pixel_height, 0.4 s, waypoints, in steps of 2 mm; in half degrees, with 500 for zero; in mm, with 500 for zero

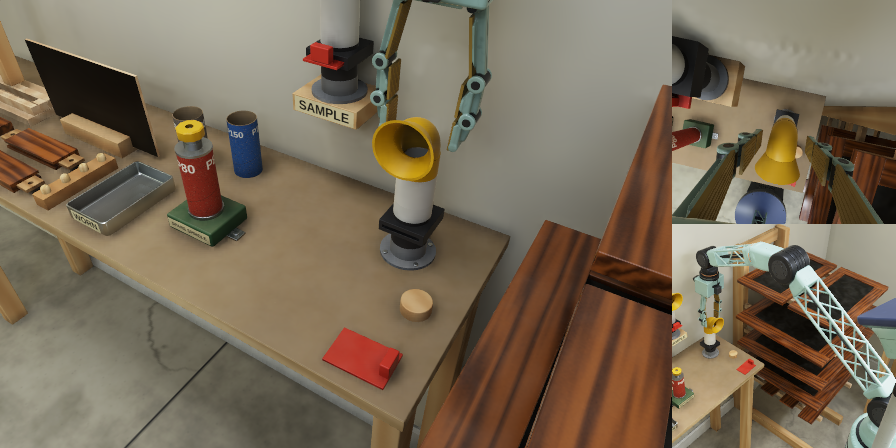R 113 347 613, -3 100 1, 88 3 -47, 84. Camera 1409, 0 65 76, 100 0 0

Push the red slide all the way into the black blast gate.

R420101560509466505468
